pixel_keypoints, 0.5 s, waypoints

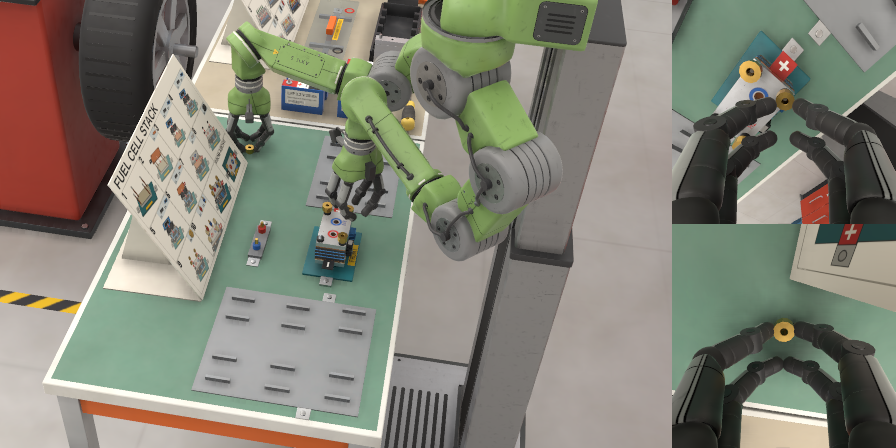R -195 -185 2091, -5 74 67, -99 3 -11, 15, tips 18 -15 147, 18 16 147, -18 6 143, -18 -8 144. L 35 -33 1802, -5 74 67, 85 -32 42, 14, tips 18 15 146, 18 -15 147, -18 -14 146, -18 14 146. Base. Camera 1296, 5 -74 -67

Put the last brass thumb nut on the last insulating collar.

R413310500418376499409376500t500508497i500488496m500498499r500501500 L525395507521462507521472507t500492498i500511496m500510497r500490497 B500500500
